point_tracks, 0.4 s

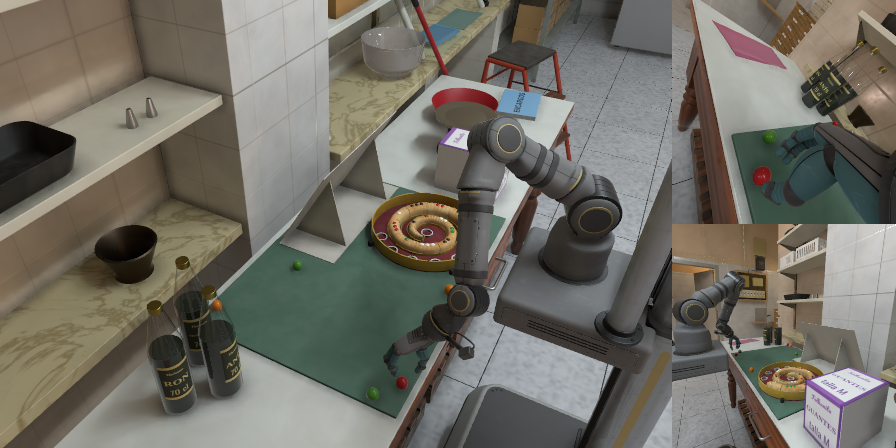R 148 304 1210, 0 79 61, -100 1 -2, 33, tips 13 16 104, 20 63 105, 5 62 105. Base. Camera 1045, 0 -79 -61
0: (410.3, 329.4, 1.137)
1: (418.6, 368.3, 1.210)
2: (393.1, 368.8, 1.210)
3: (0.013, 0.016, 0.104)
4: (0.020, 0.063, 0.105)
5: (0.005, 0.062, 0.105)
base: (0.000, 0.000, 0.000)

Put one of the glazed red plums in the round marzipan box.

0: (407.8, 331.4, 1.146)
1: (416.3, 370.0, 1.219)
2: (390.8, 370.4, 1.218)
5: (0.005, 0.063, 0.105)
